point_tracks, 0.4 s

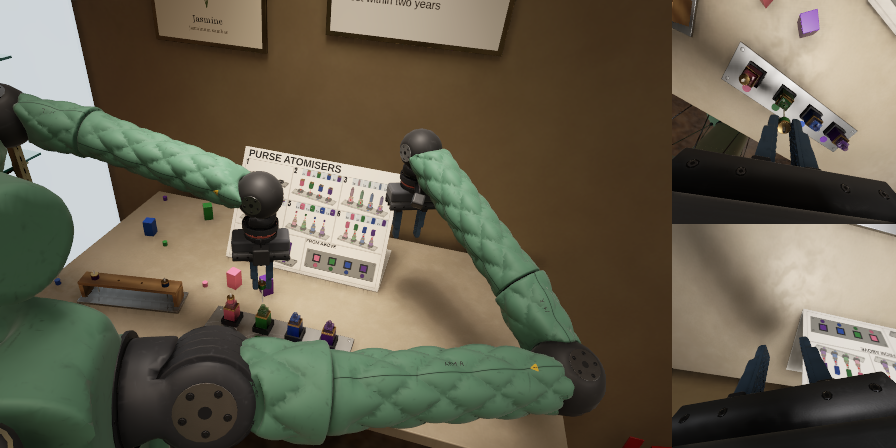R 165 18 1104, -6 84 55, -99 3 -17, 40. L -154 121 981, -6 84 54, 99 -2 15, 16. Base. Camera 1638, 6 -84 -54
0: (413.3, 185.7, 1.038)
1: (417.7, 230.2, 1.109)
2: (393.0, 231.2, 1.099)
10: (259.7, 233.6, 0.916)
11: (269.7, 280.8, 0.984)
12: (252.2, 281.5, 0.978)
base: (0.000, 0.000, 0.000)

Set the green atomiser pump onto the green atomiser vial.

10: (260.3, 237.2, 0.922)
11: (268.2, 284.0, 0.989)
12: (254.7, 284.5, 0.985)
